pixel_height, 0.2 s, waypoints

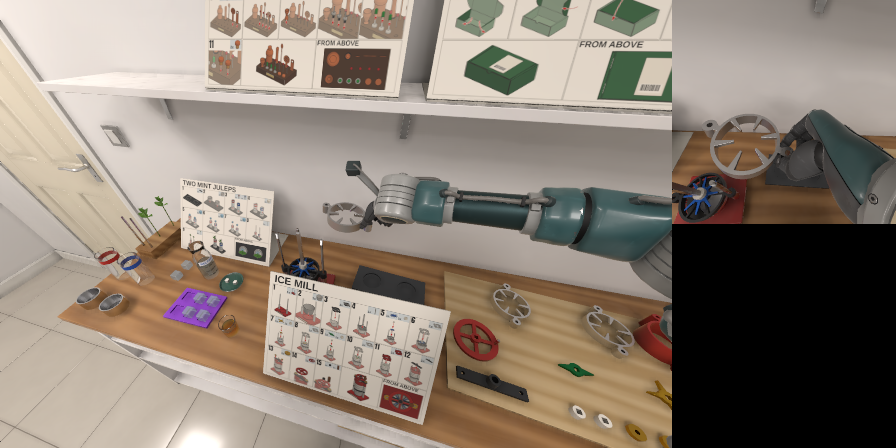R 78 384 458, -39 89 24, 57 2 82, 0, tips 15 36 124, 16 57 125, 6 45 62, -10 43 56, -22 42 51. Base. Head 14 40. Camera 715, 0 65 76, 100 0 0

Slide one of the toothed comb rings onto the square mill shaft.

R343219339501481501500t506532484i507469483m500500500r500500500l500500500 B500500500
